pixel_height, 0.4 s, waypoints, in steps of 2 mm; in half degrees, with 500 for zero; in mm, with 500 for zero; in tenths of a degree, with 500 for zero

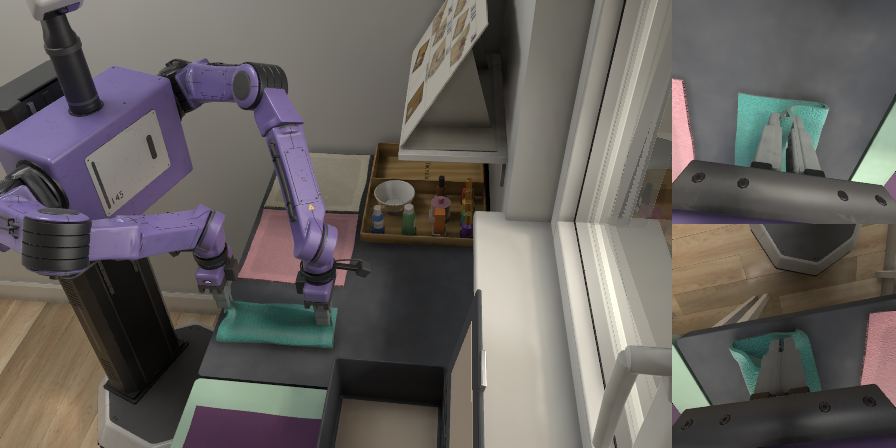R -311 1016 937, 1 100 0, 15 0 99, 3. L -96 1021 885, -1 100 0, -16 0 -99, 12. Base. Camera 1829, -5 66 75, 100 7 0

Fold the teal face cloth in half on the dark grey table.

R229299403500500501501 L324314399499499499497 B500500500
